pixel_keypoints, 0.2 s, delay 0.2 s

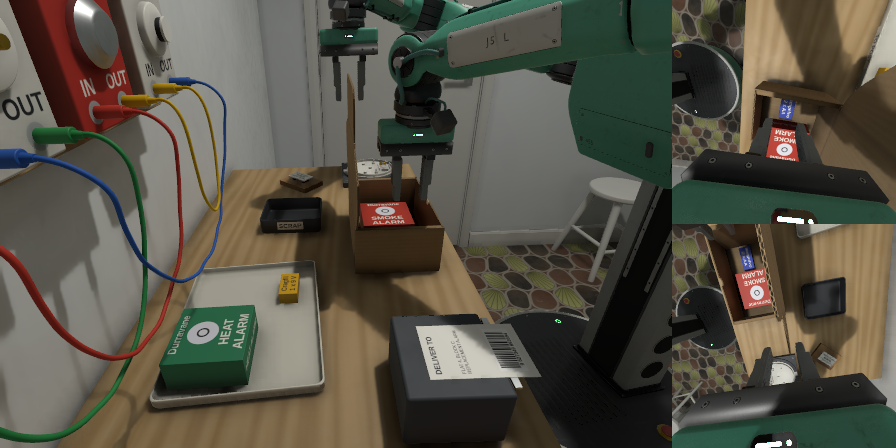R 28 -267 774, 4 92 40, -100 4 0, 34. L 125 -54 637, 2 86 51, -100 3 -1, 34. Base. Camera 1245, -3 -88 -48

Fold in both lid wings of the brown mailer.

R511209498 L584269304555397348592395348 B500500500
